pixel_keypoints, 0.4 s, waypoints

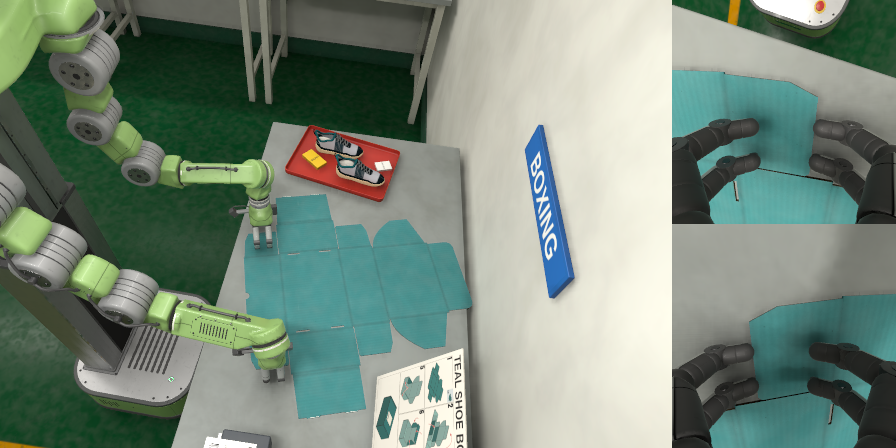R -169 352 1230, -10 41 90, -14 -91 40, 47, tips 18 -33 131, 18 30 130, -18 30 130, -18 -33 131. L -228 48 1448, -4 74 67, -17 -67 72, 46, tips 18 33 131, 18 -30 130, -18 -30 131, -18 32 131. Base. Camera 2014, 7 -59 -80

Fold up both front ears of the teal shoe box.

R415669510420695512420669506t500506498i500494499m500494499r500509497 L422468509424505503424520513t500496499i500506498m500506498r500492498 B500500500
